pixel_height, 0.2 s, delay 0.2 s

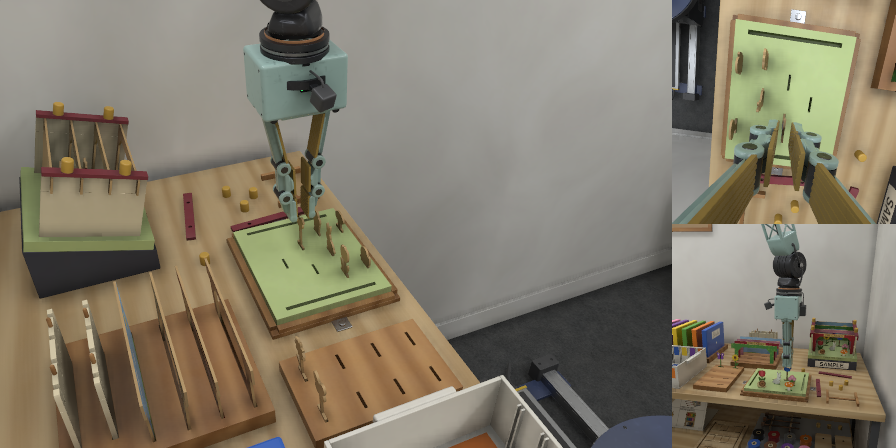R -53 528 777, -1 100 0, -92 0 -40, 15. Base. Camera 639, 0 59 81, 100 -1 0

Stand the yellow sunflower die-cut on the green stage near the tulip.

R297206139500500499507 B500500500
